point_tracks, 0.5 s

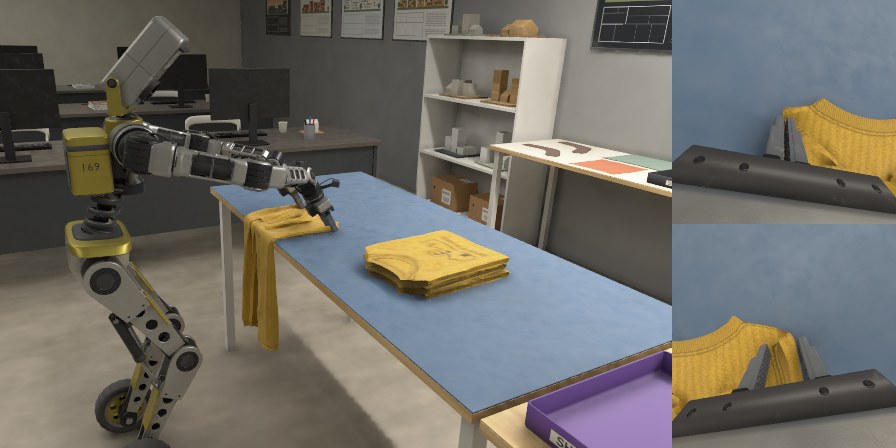R -17 6 1918, 42 76 51, 47 30 -83, 40. L -134 -72 2141, 42 75 50, 46 29 -84, 3. Base. Camera 646, 3 -95 -32
0: (314.8, 197.6, 1.858)
1: (326.0, 222.3, 1.944)
2: (334.1, 227.5, 1.893)
10: (285.4, 179.3, 2.081)
11: (301.3, 205.0, 2.132)
12: (298.8, 203.3, 2.151)
base: (0.000, 0.000, 0.000)

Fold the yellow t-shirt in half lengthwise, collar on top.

0: (314.6, 199.0, 1.859)
1: (326.3, 223.7, 1.942)
2: (333.6, 228.5, 1.897)
10: (285.5, 180.0, 2.082)
11: (301.2, 205.6, 2.134)
12: (298.9, 204.1, 2.151)
